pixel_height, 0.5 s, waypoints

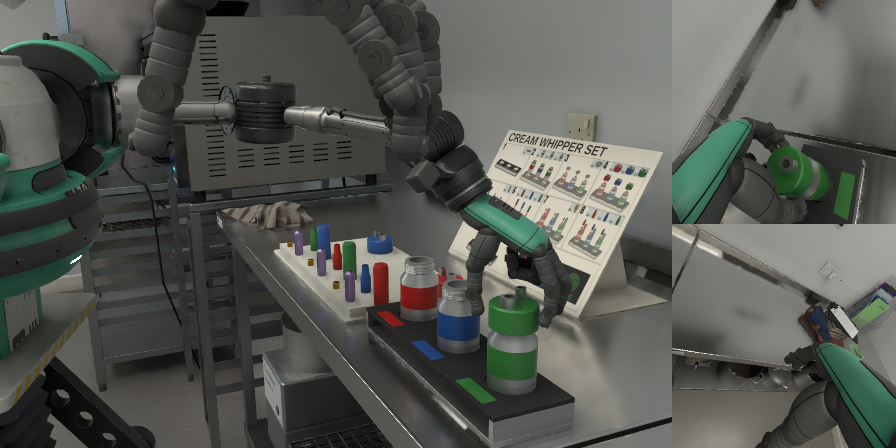R -28 28 287, -1 100 0, 99 1 -13, 96, tips 15 -12 123, 21 106 124, 4 106 125, -13 107 122, -28 104 102. L 198 291 709, -1 100 0, -92 -1 40, 63, tips 15 -8 124, 24 -86 126, 6 -86 125, -10 -40 64, -22 -40 57. Base. Camera 426, -1 25 97, 100 3 0

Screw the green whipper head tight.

R274127398 L512308135500377500499t500501500i500500500m500500500r500500501l500500502 B500500500
